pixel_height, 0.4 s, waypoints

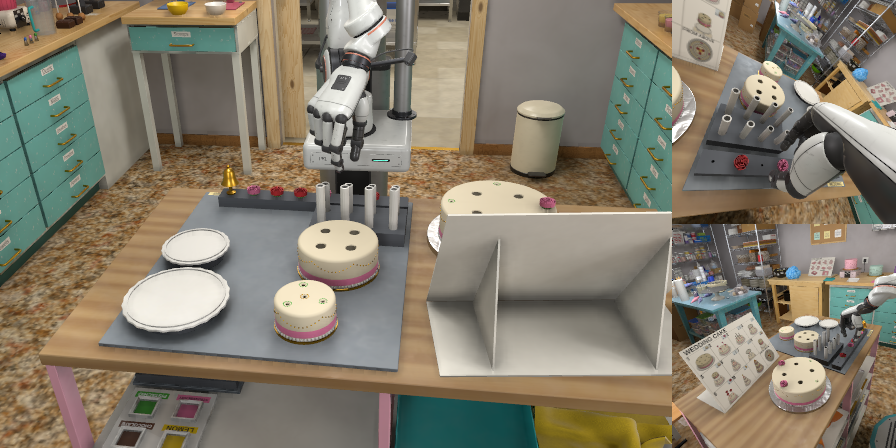R 13 566 1275, 2 100 0, -54 1 -84, 24, tips 21 35 177, 22 98 178, 9 61 105, -14 57 94, -30 56 84. Base. Camera 694, -1 50 87, 100 2 0

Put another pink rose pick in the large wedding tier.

R321164105500499501501t501500500i500499500m500500500r500500500l501500499 B500500500
